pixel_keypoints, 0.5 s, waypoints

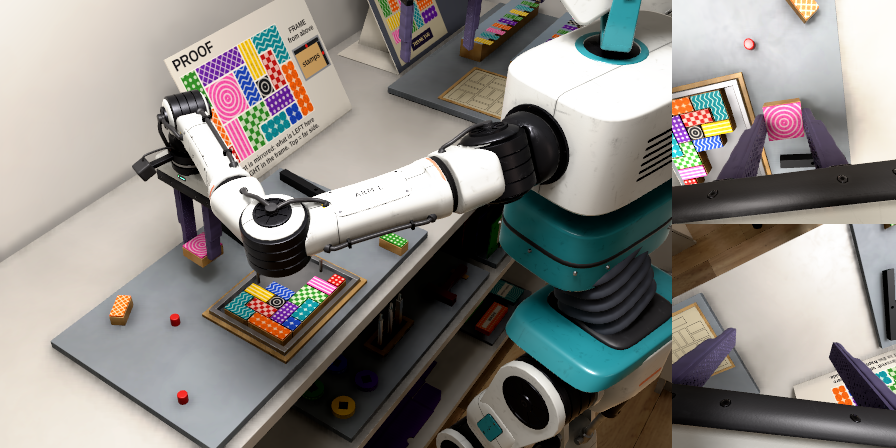R 199 -345 1569, -1 77 64, -92 24 -30, 128. L -229 33 1363, -1 77 63, -77 -41 49, 48. Base. Camera 992, 0 -77 -63

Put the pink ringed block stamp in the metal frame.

R605152500632228500566247500 L429454496420528493446548498 B500500500
